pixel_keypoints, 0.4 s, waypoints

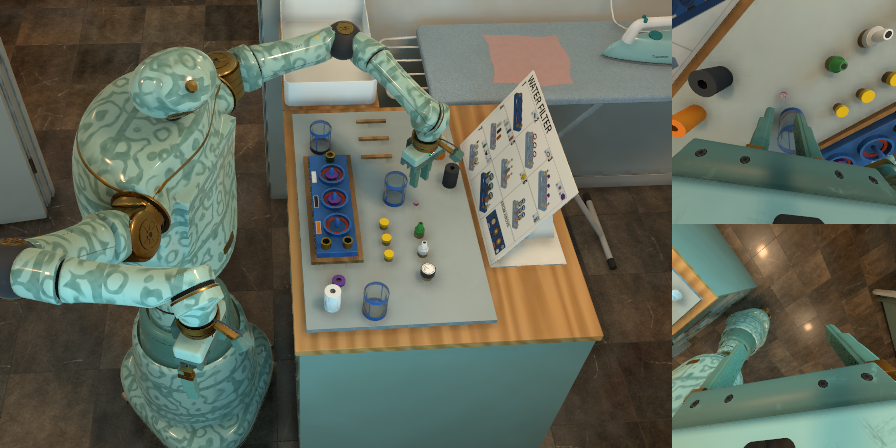R -220 235 1354, -3 65 76, -28 73 -63, 110. L 207 -113 1980, -4 63 77, -73 51 -46, 28. Base. Camera 2427, 3 -64 -77

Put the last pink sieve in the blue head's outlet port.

R363647500 L585415532573470531585456530 B500500500
